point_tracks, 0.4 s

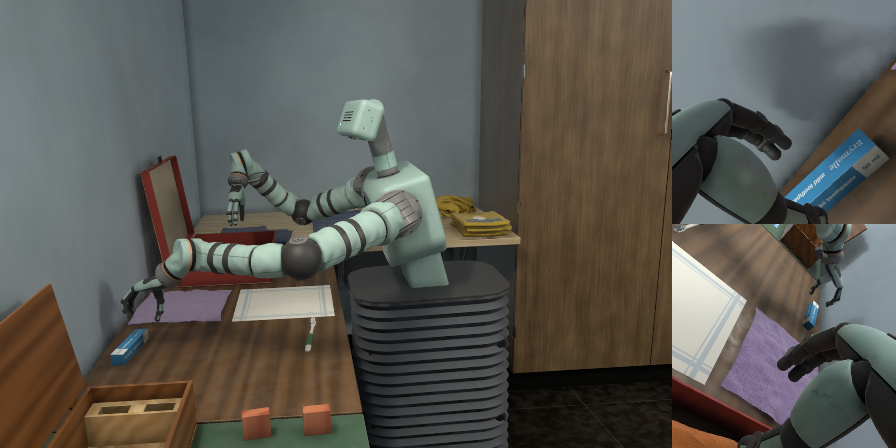R -314 -13 1940, 3 98 17, -19 18 -97, 61, tips 13 2 104, 18 76 105, 3 76 105. L -467 220 1475, -17 96 24, 98 18 -3, 54, tips 13 -6 105, 17 -73 106, 4 -72 105. Base. Camera 625, -3 -97 -23
0: (234.9, 181.6, 1.919)
1: (241.3, 216.9, 1.979)
2: (232.5, 221.2, 1.901)
3: (0.013, 0.002, 0.104)
4: (0.018, 0.076, 0.105)
5: (0.003, 0.076, 0.105)
10: (147.7, 267.2, 1.446)
11: (157.8, 316.3, 1.473)
12: (128.2, 310.6, 1.476)
13: (0.013, -0.006, 0.105)
14: (0.017, -0.073, 0.106)
15: (0.004, -0.072, 0.105)
base: (0.000, 0.000, 0.000)

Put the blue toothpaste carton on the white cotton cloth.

3: (0.013, 0.003, 0.104)
4: (0.018, 0.075, 0.105)
10: (135.3, 282.4, 1.436)
11: (145.2, 331.7, 1.463)
12: (115.7, 325.6, 1.466)
13: (0.013, -0.006, 0.104)
